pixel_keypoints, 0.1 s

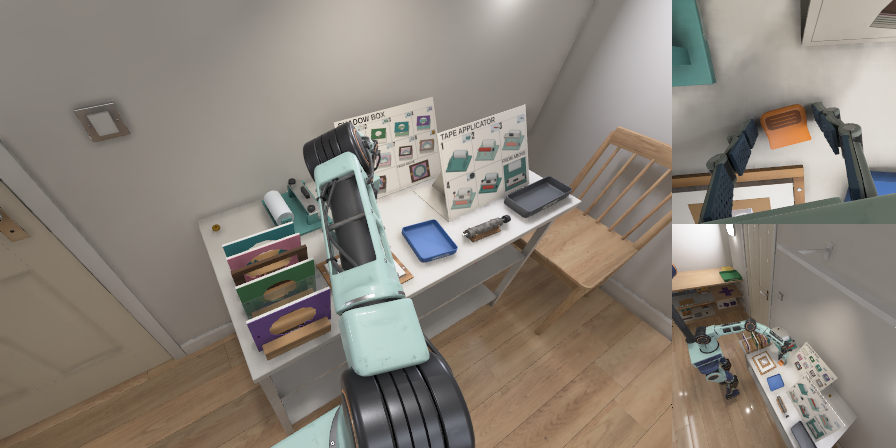R 82 -9 1044, 2 67 74, 76 -49 42, 76. Base. Head -29 46. Camera 766, 0 -70 -72

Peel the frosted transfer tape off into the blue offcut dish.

R525446476515497479532477477 B500500500
